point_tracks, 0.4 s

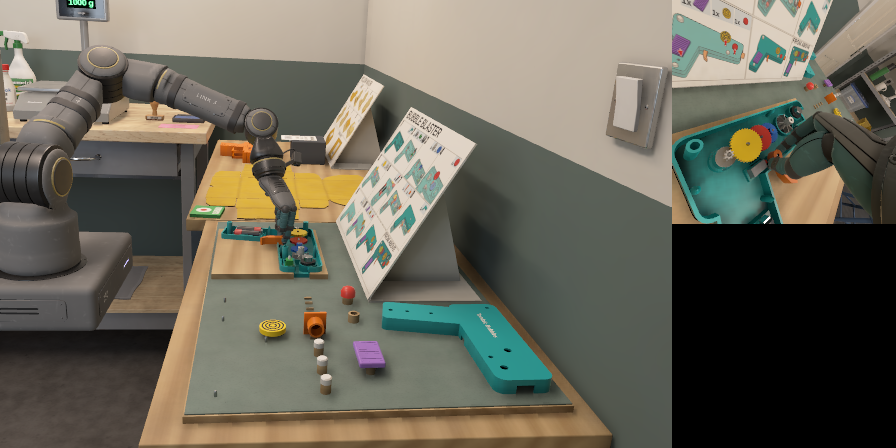R -104 23 1224, -8 93 36, 44 36 -82, 2, tips 13 29 105, 13 50 106, 6 38 52. Base. Camera 442, 5 -95 -30
0: (284.9, 175.6, 1.180)
1: (279.3, 232.8, 1.233)
2: (283.6, 237.1, 1.215)
3: (0.013, 0.029, 0.105)
4: (0.013, 0.050, 0.106)
5: (0.006, 0.038, 0.052)
base: (0.000, 0.000, 0.000)

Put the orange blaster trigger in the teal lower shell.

0: (284.9, 176.8, 1.181)
1: (278.8, 233.5, 1.235)
2: (284.1, 238.8, 1.213)
3: (0.013, 0.025, 0.105)
4: (0.013, 0.053, 0.106)
5: (0.006, 0.037, 0.053)
